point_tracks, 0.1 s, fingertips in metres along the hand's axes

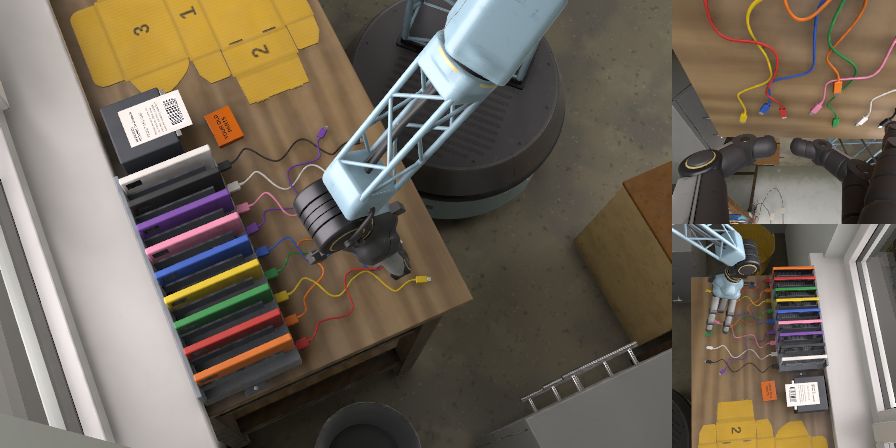R 91 19 1303, 35 12 93, -41 -87 26, 15, tips 0 -21 158, 30 125 157, 0 18 160, -30 125 157. Camera 2052, 0 -34 -94
0: (367.1, 226.6, 1.191)
1: (394.0, 243.8, 1.298)
2: (384.9, 225.4, 1.308)
3 thumb: (0.000, -0.021, 0.158)
4 index: (0.030, 0.125, 0.157)
5 middle: (0.000, 0.018, 0.160)
6 ring: (-0.030, 0.125, 0.157)

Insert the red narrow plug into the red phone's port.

0: (374.8, 235.1, 1.213)
1: (397.7, 246.9, 1.324)
2: (388.0, 228.9, 1.331)
6 ring: (-0.030, 0.125, 0.156)
